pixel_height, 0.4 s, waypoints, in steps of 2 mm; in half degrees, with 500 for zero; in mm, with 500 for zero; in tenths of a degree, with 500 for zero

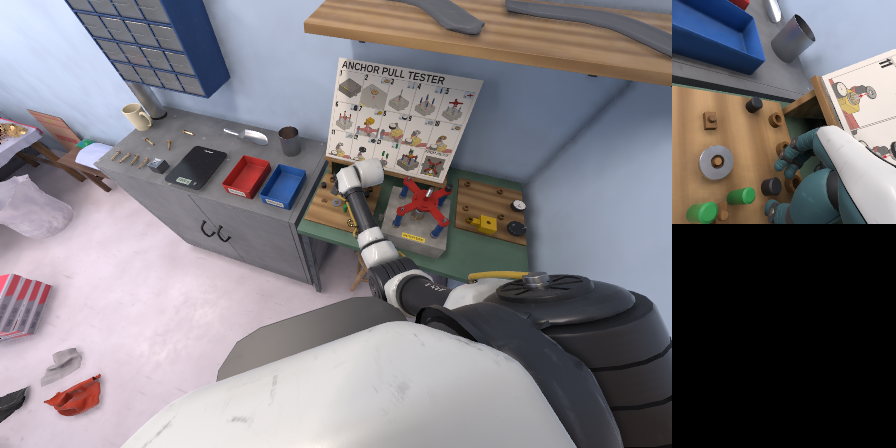R 61 680 563, 15 98 8, -45 0 89, 32, tips 15 24 125, 23 70 125, 6 70 125, -10 40 66, -22 39 59. Base. Camera 1537, 0 85 52, 100 0 0

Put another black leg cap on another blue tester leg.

R352190424500500500501t500500500m500500500r500500500l500500500 B500500500
